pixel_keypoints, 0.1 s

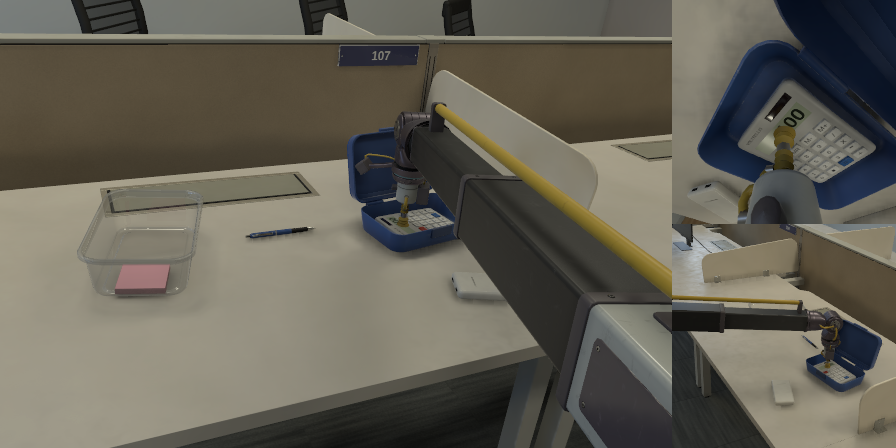R 131 2 1192, -7 89 45, 14 -43 89, 0. Camera 544, 7 -89 -44

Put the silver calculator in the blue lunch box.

R573417501564512486565493516
